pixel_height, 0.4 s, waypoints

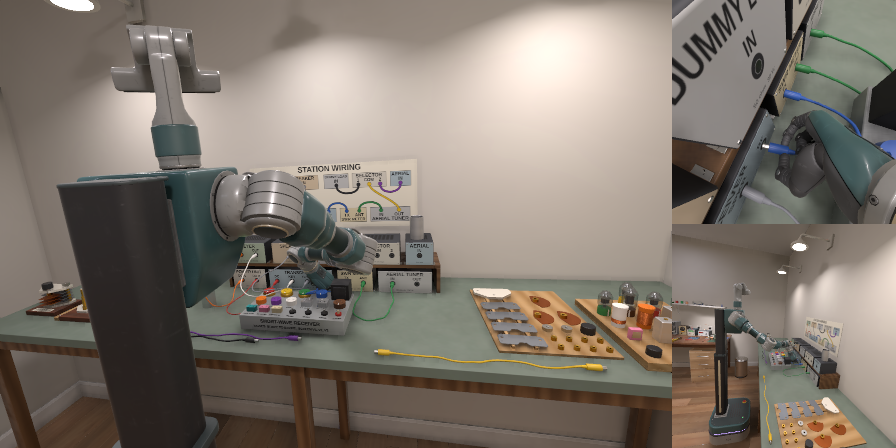R -92 504 1166, -25 79 57, 91 39 -14, 2, tips 16 35 105, 21 58 108, 6 46 62, -11 44 55, -22 43 50. Base. Camera 529, -1 21 98, 100 6 0

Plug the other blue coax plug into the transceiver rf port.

R319286027501500500498t505523485i503476483m500500501r500500501l500499501
